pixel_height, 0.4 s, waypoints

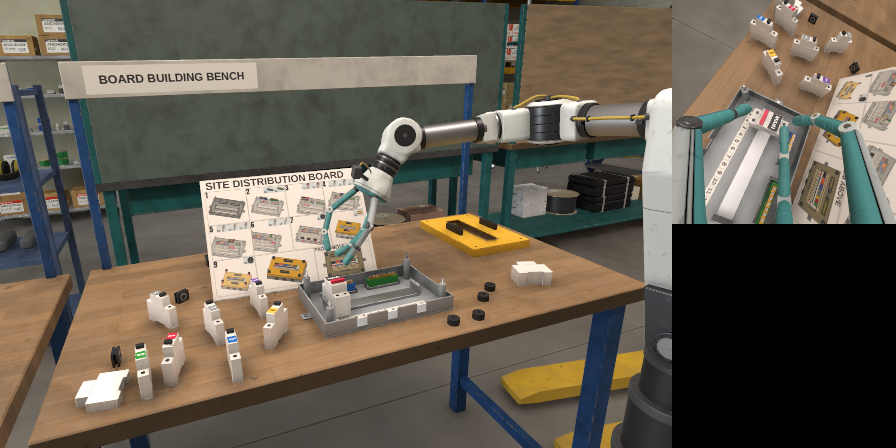R -7 366 937, -51 83 -24, -32 7 95, 44, tips 0 -62 200, 20 10 199, -1 1 197. Base. Camera 497, -1 30 95, 100 3 0

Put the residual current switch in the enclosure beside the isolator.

R385241140463533473502t500501500i500501501m497502502
